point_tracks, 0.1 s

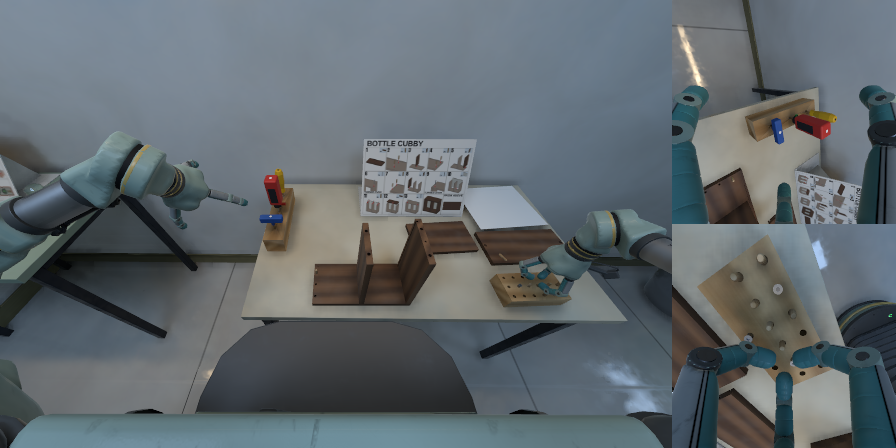R 586 166 656, -1 66 75, -84 40 -36, 20, tips 0 -18 132, 16 9 132, -16 9 133. L -321 -66 559, -10 7 99, -38 -92 2, 142, tips 0 89 143, 77 -44 143, -77 -44 143. Base. Head 0 49. Camera 688, 0 -66 -75
0: (567.6, 257.5, 0.565)
1: (538.8, 276.4, 0.663)
2: (531.6, 283.2, 0.648)
3: (0.000, -0.018, 0.132)
4: (0.016, 0.009, 0.132)
5: (-0.016, 0.009, 0.133)
10: (177.9, 185.1, 0.440)
11: (194.5, 166.6, 0.561)
12: (218.3, 226.5, 0.557)
13: (0.000, 0.089, 0.143)
14: (0.077, -0.044, 0.143)
15: (-0.077, -0.044, 0.143)
base: (0.000, 0.000, 0.000)
head: (0.001, 0.851)

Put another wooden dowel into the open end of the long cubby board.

0: (565.3, 259.7, 0.573)
1: (537.2, 277.9, 0.671)
2: (530.0, 284.6, 0.657)
4: (0.016, 0.010, 0.132)
5: (-0.016, 0.010, 0.132)
10: (177.6, 185.2, 0.440)
11: (194.4, 166.7, 0.561)
12: (218.1, 226.6, 0.557)
14: (0.076, -0.045, 0.143)
15: (-0.076, -0.045, 0.144)
